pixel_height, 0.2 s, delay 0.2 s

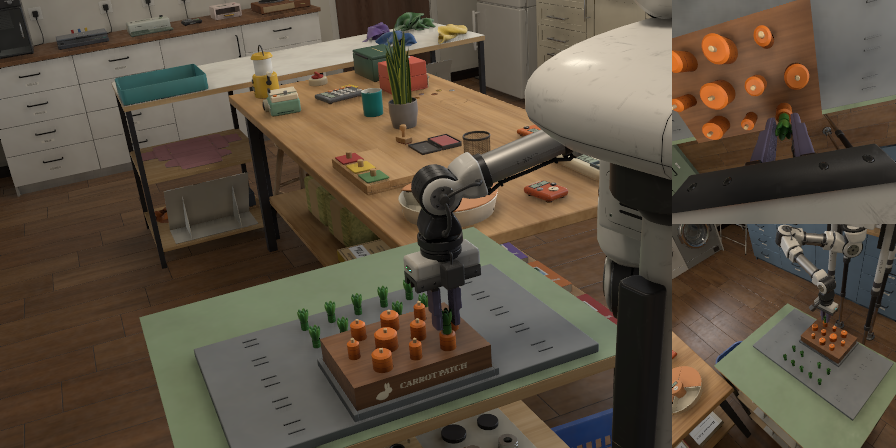R 99 657 1096, 0 100 0, 94 0 34, 20. Base. Camera 784, -5 39 92, 99 12 0

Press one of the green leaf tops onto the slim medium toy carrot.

R446318127500500500512 B500500500
